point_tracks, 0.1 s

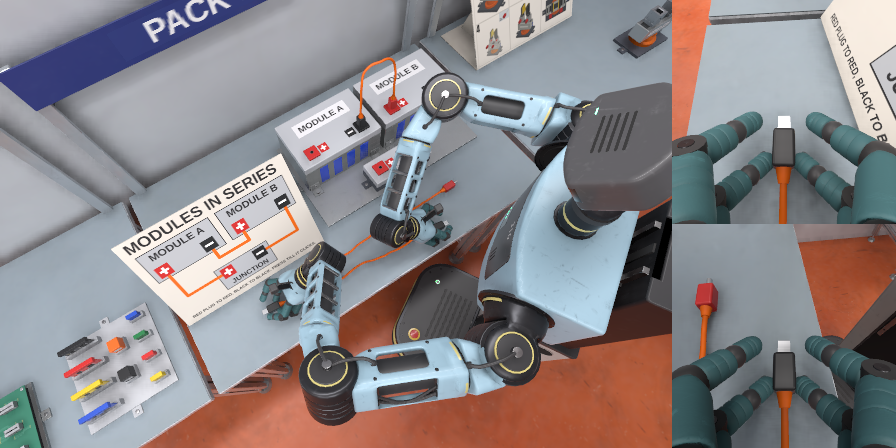R 276 2 1031, 70 -6 71, 43 83 -36, 32, tips 19 -24 131, 19 24 131, -19 15 130, -19 -15 130. L -159 207 973, -63 57 53, -44 -82 36, 33, tips 19 24 131, 19 -24 131, -19 -15 130, -19 15 130. Base. Camera 1012, -6 -38 -92
0: (412.7, 226.4, 0.945)
1: (432.3, 215.6, 1.040)
2: (442.6, 231.7, 1.021)
3: (0.019, -0.024, 0.131)
4: (0.019, 0.024, 0.131)
5: (-0.019, 0.015, 0.130)
6: (-0.019, -0.015, 0.130)
10: (299.6, 281.4, 0.909)
11: (268.6, 295.2, 0.983)
12: (276.4, 313.8, 0.964)
13: (0.019, 0.024, 0.131)
14: (0.019, -0.024, 0.131)
15: (-0.019, -0.015, 0.130)
16: (-0.019, 0.015, 0.130)
base: (0.000, 0.000, 0.000)

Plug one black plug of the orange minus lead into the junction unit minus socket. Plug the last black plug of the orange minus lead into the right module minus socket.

0: (421.7, 201.2, 0.908)
1: (434.2, 197.6, 1.016)
2: (444.9, 213.6, 0.997)
5: (-0.019, -0.003, 0.121)
6: (-0.019, 0.004, 0.121)
10: (296.6, 275.3, 0.864)
11: (272.5, 289.1, 0.954)
12: (280.7, 307.9, 0.935)
15: (-0.019, 0.004, 0.121)
16: (-0.019, -0.004, 0.121)
base: (0.000, 0.000, 0.001)
